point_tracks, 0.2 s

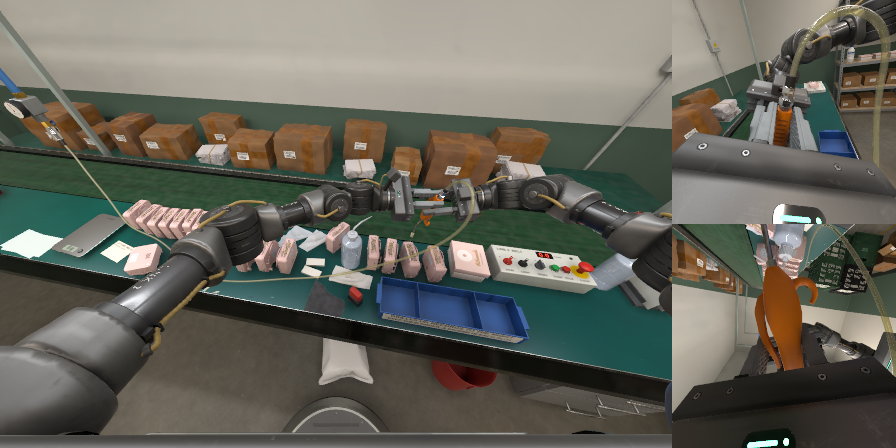R 253 -56 631, -97 10 22, 1 92 -40, 41. L 266 -66 591, 100 1 0, -1 93 -38, 21. Base. Head 0 46. Camera 737, 0 -70 -72
0: (471.8, 197.8, 0.604)
1: (423.0, 193.9, 0.643)
2: (426.6, 213.0, 0.619)
10: (390.5, 197.7, 0.591)
11: (437.2, 205.0, 0.583)
12: (434.7, 191.3, 0.599)
base: (0.000, 0.000, 0.000)
head: (-0.001, 0.800)

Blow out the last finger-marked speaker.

0: (474.1, 201.9, 0.594)
1: (424.4, 198.4, 0.632)
2: (427.9, 216.4, 0.610)
10: (391.4, 201.4, 0.579)
11: (438.7, 206.1, 0.574)
12: (436.9, 196.7, 0.584)
